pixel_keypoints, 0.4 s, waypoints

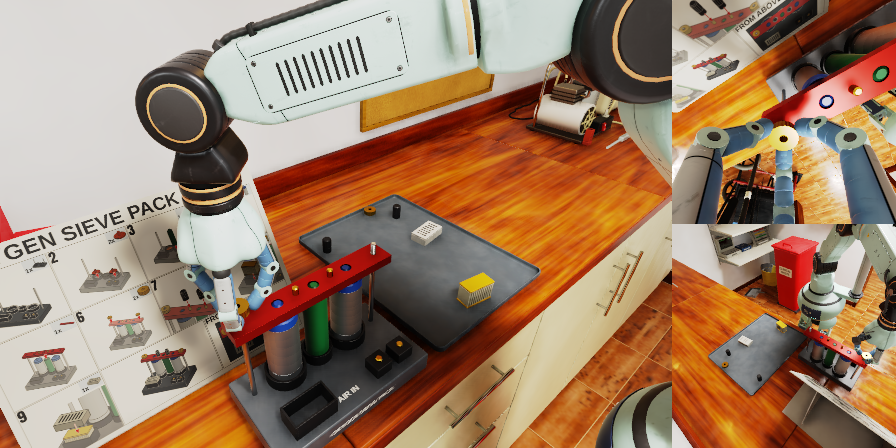R -120 101 508, 2 83 56, 93 19 -32, 24, tips 0 -21 146, 18 10 146, -16 9 146. Base. Camera 570, -2 -83 -55

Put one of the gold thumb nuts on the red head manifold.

R385505506392622500411632510t500513494i485488491m514491492 B500500500
